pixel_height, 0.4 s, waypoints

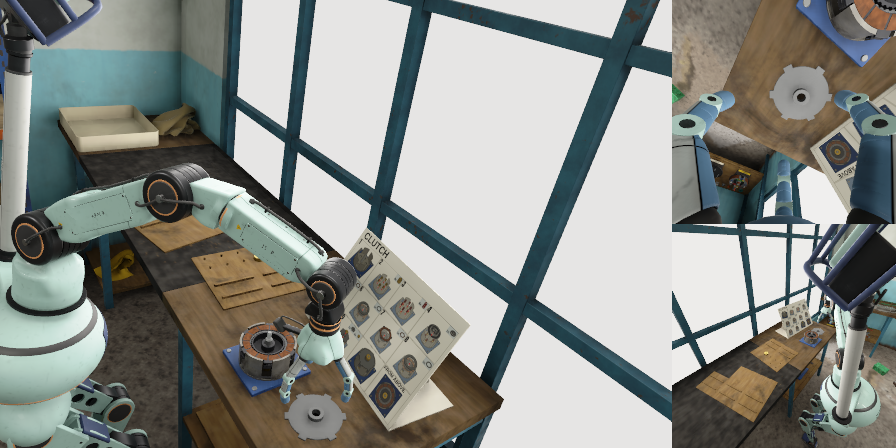R 71 785 760, 0 100 0, 77 0 63, 122, tips 0 -69 147, 60 35 147, -60 34 147. Base. Camera 922, 7 48 88, 99 -15 0

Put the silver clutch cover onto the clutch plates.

R316392088500468500471t500509500i484491500m516491500 B500500500
